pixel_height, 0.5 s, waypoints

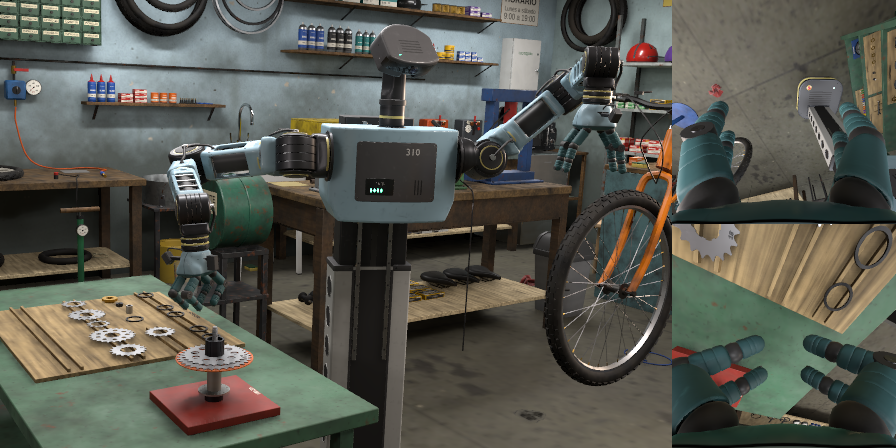R -272 490 1632, 9 99 -5, 49 0 87, 33, tips 19 -25 109, 19 24 110, -19 25 110, -19 -25 110. L 559 151 1705, 0 100 0, -98 0 -19, 112, tips 19 66 131, 19 -66 131, -19 -66 131, -19 66 131. Base. Camera 595, 1 17 98, 100 -4 0

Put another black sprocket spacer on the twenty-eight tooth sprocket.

R209326042506499510501t500500500i500501499m500500500r500500500 L589165444 B500500500
